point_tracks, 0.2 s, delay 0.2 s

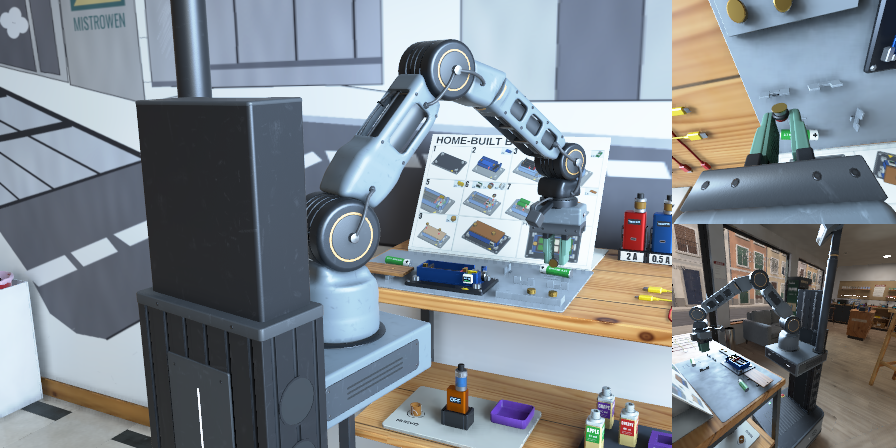R 429 63 1373, 3 98 22, -86 -8 50, 17. Base. Camera 1281, -3 -98 -21
0: (557.7, 194.8, 1.347)
1: (565.2, 256.5, 1.363)
2: (545.9, 254.6, 1.382)
base: (0.000, 0.000, 0.000)

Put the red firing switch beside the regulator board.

0: (506.5, 188.7, 1.379)
1: (513.0, 249.0, 1.397)
2: (497.7, 247.4, 1.413)
